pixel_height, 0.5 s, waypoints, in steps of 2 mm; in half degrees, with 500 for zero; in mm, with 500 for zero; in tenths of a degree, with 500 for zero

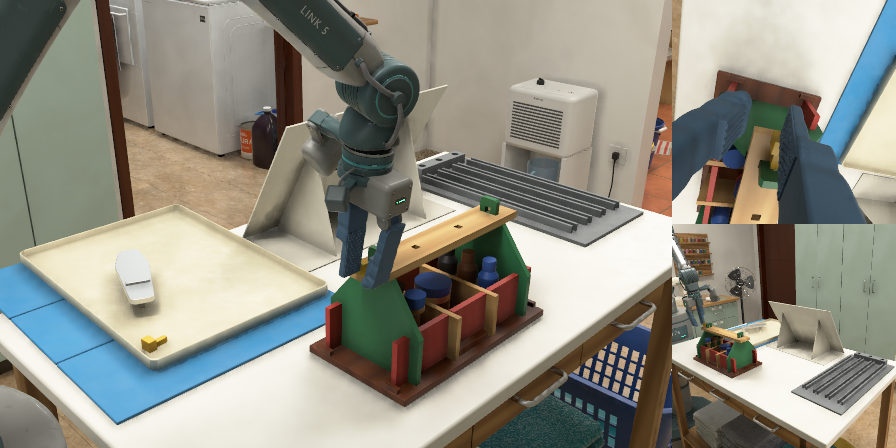R 20 466 899, -10 99 9, -69 -13 71, 28. Base. Camera 1513, 0 41 91, 100 1 0

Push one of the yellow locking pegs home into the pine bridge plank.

R354266523501500499500 B500500500
